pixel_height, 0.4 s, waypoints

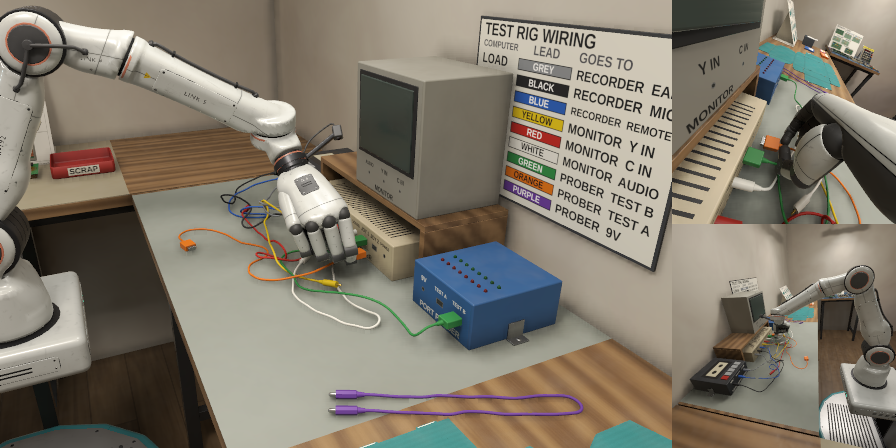R 16 495 952, 29 96 2, 31 -8 -95, 0, tips 23 56 154, 26 77 157, 10 62 97, -14 58 85, -30 57 77. Base. Camera 519, 0 40 92, 100 0 0

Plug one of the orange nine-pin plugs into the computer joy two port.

R346260027511502501500t503503499i501497498m499500501r500500501l501500500 B500500500
